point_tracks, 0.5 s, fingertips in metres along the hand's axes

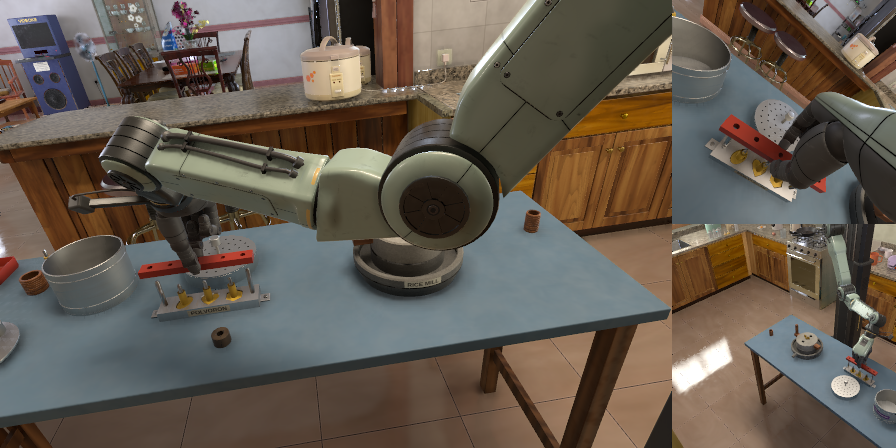R -241 59 690, 9 86 50, -12 -49 86, 8, tips 20 38 148, 21 76 150, 8 54 76, -13 52 67. Camera 479, -9 -87 -49
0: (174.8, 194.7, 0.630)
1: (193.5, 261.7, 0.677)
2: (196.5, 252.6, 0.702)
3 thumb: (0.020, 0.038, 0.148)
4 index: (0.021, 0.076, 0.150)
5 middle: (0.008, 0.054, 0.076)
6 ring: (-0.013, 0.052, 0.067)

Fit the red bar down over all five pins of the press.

0: (177.3, 198.9, 0.634)
1: (195.7, 263.9, 0.685)
2: (197.8, 257.4, 0.702)
3 thumb: (0.021, 0.056, 0.142)
4 index: (0.024, 0.059, 0.144)
